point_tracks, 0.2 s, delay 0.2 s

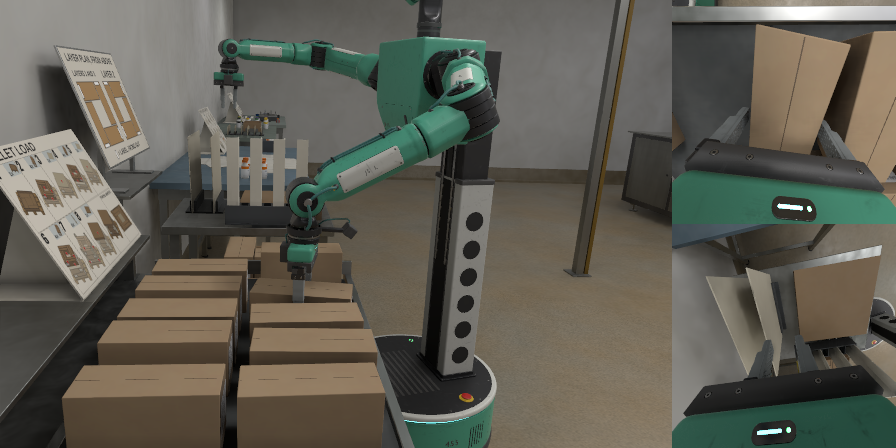R -414 -460 2079, -5 97 25, 99 2 12, 33. L -69 149 1094, -4 97 25, -8 25 -97, 99. Base. Camera 1267, 4 -97 -26
0: (228.0, 72.1, 2.049)
1: (220.9, 103.9, 2.075)
2: (234.8, 104.6, 2.082)
10: (302.8, 239.9, 1.064)
11: (296.9, 308.2, 1.037)
12: (305.2, 285.7, 1.152)
base: (0.000, 0.000, 0.000)

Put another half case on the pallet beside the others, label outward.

0: (228.0, 72.1, 2.049)
1: (220.9, 103.9, 2.076)
2: (234.8, 104.6, 2.082)
10: (302.8, 239.5, 1.064)
11: (298.2, 304.4, 1.053)
12: (304.2, 288.2, 1.136)
